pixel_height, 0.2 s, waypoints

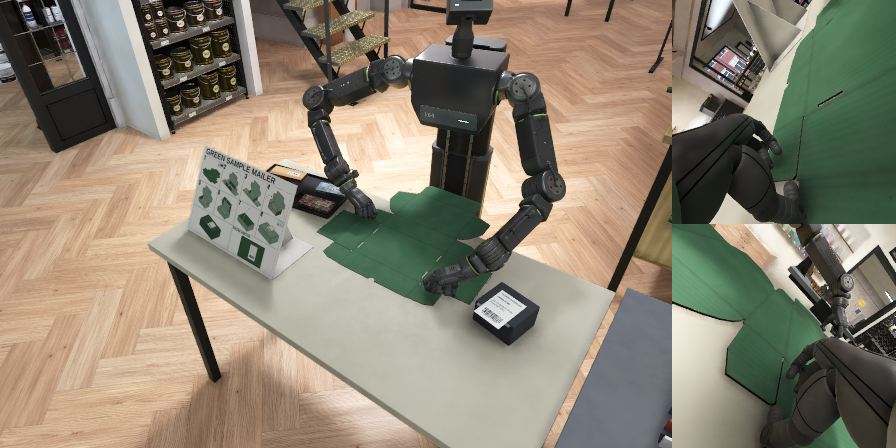R 59 1021 1312, 11 98 -18, 70 -21 -68, 21, tips 14 16 90, 14 63 91, 5 36 63, -9 34 56, -18 33 50. L 244 1018 943, -22 97 -14, 97 21 -11, 21, tips 13 -17 90, 13 -63 91, 5 -37 62, -8 -34 56, -18 -33 50. Base. Camera 1023, -3 62 78, 100 5 0

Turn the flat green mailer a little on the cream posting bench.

R362219002500500500501t499499501i500501500m500501500r500500500l501500499 L441290003500500500503t503503501i500499500m499500500r500500500l500500500 B500500500
